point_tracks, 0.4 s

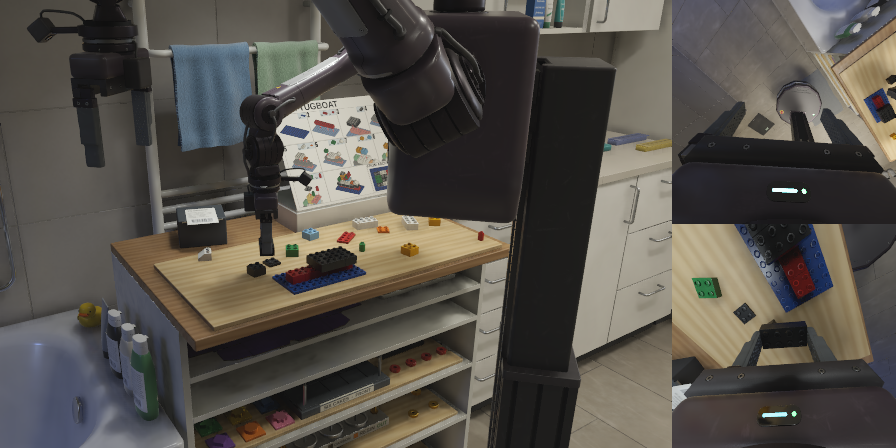R -153 40 1378, -2 94 35, 16 35 -92, 62. L -281 -102 820, -1 94 35, 21 -34 92, 110. Base. Camera 618, 1 -94 -35
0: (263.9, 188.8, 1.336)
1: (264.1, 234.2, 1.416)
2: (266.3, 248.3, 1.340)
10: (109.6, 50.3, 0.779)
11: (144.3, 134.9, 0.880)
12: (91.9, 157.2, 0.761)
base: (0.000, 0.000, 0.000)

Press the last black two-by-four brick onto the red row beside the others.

0: (292.0, 189.8, 1.332)
1: (286.2, 236.9, 1.404)
2: (299.1, 248.2, 1.343)
10: (110.1, 50.1, 0.779)
11: (144.7, 134.8, 0.880)
12: (92.3, 157.0, 0.761)
